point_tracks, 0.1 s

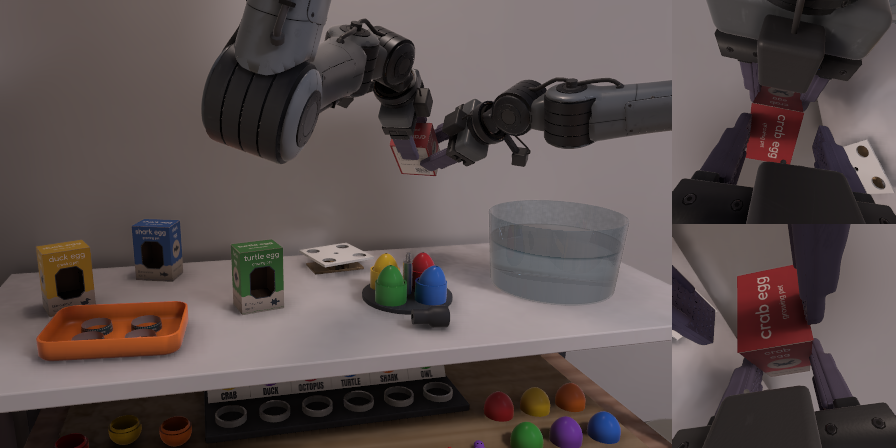R 175 -133 1109, -52 21 83, 25 -89 38, 48. L 134 -153 1061, 31 42 85, -24 90 -36, 64. Base. Camera 371, 0 -97 -25
0: (479.5, 126.6, 1.009)
1: (428.6, 165.6, 1.096)
2: (435.6, 133.7, 1.122)
10: (397.4, 92.2, 0.959)
11: (408.0, 155.2, 1.046)
12: (417.3, 113.8, 1.076)
base: (0.000, 0.000, 0.000)

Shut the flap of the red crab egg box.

0: (479.4, 126.8, 1.009)
1: (428.7, 164.5, 1.096)
2: (435.2, 134.7, 1.121)
10: (393.0, 91.5, 0.966)
11: (405.5, 150.5, 1.058)
12: (413.7, 109.5, 1.084)
